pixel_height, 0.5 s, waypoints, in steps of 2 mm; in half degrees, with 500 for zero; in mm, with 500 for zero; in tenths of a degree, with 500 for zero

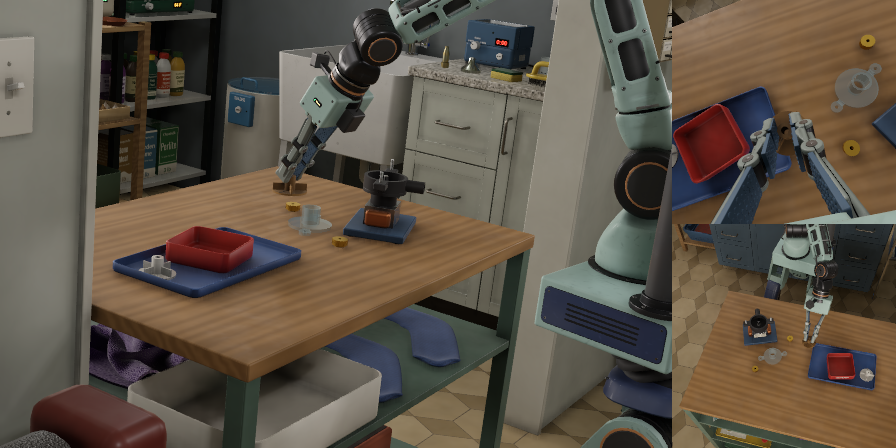R -28 447 1805, -40 86 33, 63 0 78, 17. Base. Camera 1469, 3 28 96, 100 -10 0

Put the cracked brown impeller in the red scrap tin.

R221203489502473503483 B500500500
